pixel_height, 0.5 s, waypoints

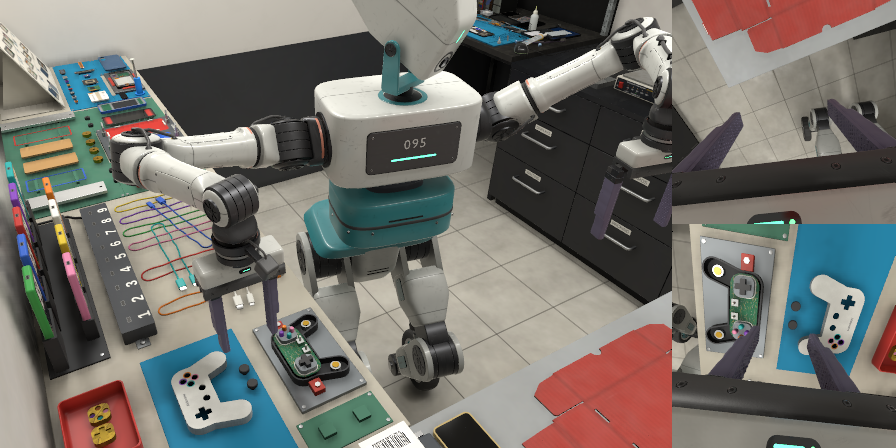R -143 678 653, 0 100 0, -87 0 -49, 72. L 540 591 842, 0 100 0, -96 0 -29, 128. Base. Camera 766, 0 57 82, 100 0 0

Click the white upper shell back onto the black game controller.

R194365084500498501500 L630223175 B500500500
